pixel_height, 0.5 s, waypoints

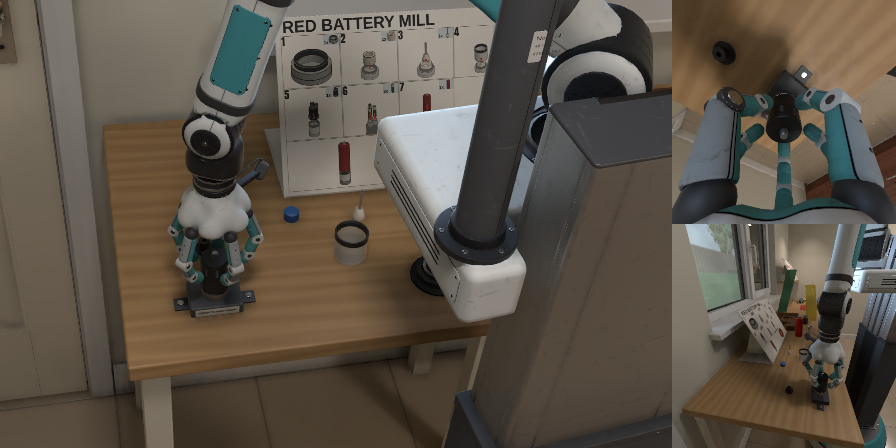R -92 1062 1053, 0 100 0, -4 0 -100, 53, tips 0 -34 146, 33 -11 147, 20 28 146, -21 28 146, -33 -11 146. Base. Camera 1149, 6 68 73, 100 -8 0

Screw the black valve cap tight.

R214261087500503500491t500504500i495502500m498497500r503496500l504501500 B500500500
